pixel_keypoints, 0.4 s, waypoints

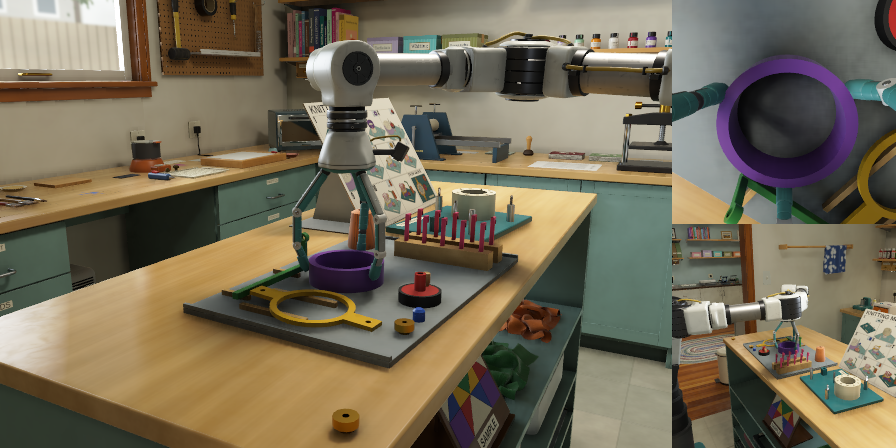R 17 59 951, 1 97 23, -40 21 -89, 109, tips 0 -57 199, 54 31 199, -54 31 199. Camera 311, -1 -97 -23

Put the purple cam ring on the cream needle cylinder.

R516402493529506487502531501t500518499i477486499m523486499
